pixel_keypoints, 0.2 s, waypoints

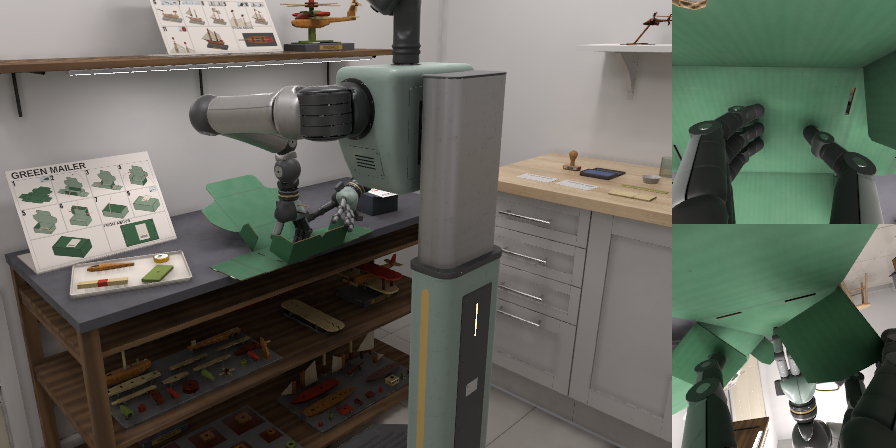R -39 -5 1839, -63 66 -42, 64 12 -76, 126, tips 0 -78 143, 23 102 129, 0 101 129, -23 77 146. L -135 65 1758, 1 95 32, -72 23 -65, 45, tips 0 32 145, 23 -31 146, 0 -31 146, -23 -31 147. Base. Camera 1423, -1 -95 -31

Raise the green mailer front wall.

R511458503474491506501498503t500476482i500501500m500501499r500526483 L453477500448538502462531499t500497500i500499501m500500500r500500500 B500500500
